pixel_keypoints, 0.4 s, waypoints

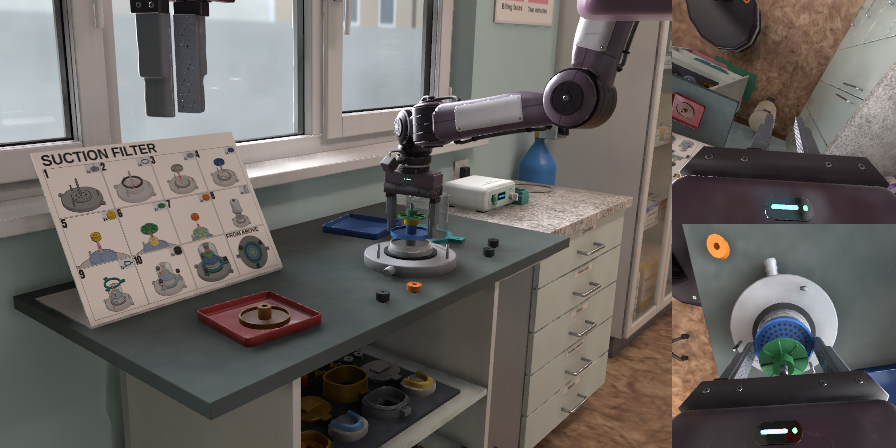R 155 9 1409, -1 97 25, -83 -15 54, 82. L -123 -96 526, -1 97 25, -37 23 -90, 30. Base. Camera 438, 1 -97 -25

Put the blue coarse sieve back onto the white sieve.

R576419501600512497549499504 L332102501321316500358309500 B500500500
